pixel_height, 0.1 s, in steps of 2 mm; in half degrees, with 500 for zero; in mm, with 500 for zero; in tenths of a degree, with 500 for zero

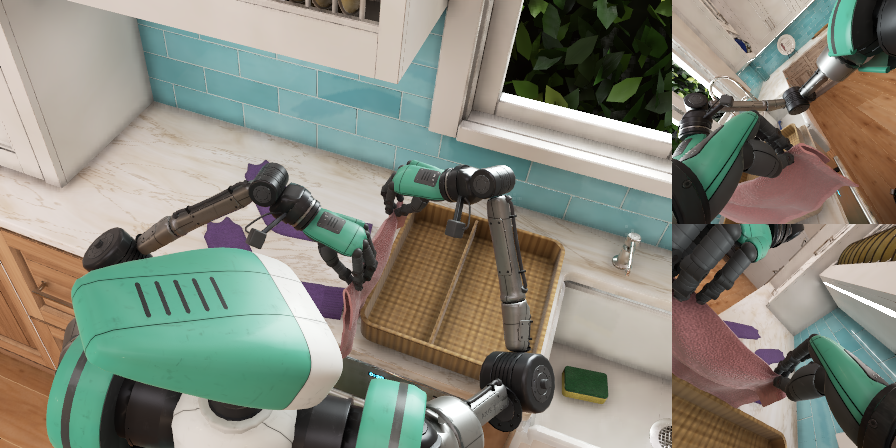R 132 880 893, -23 92 31, -87 -33 35, 0, tips 17 39 124, 22 54 126, 8 52 126, -12 47 122, -27 49 109. L 55 879 716, 31 94 -13, -87 34 36, 0, tips 15 -38 124, 22 -52 126, 4 -51 125, -12 -47 122, -28 -49 110. Base. Camera 2030, 2 72 69, 100 -2 0

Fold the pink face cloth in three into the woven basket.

Rt504542475i496472486m496487492r500501500l500500500 L355280576t506457474i496527486m501511493r500500500l500500500 B500500500
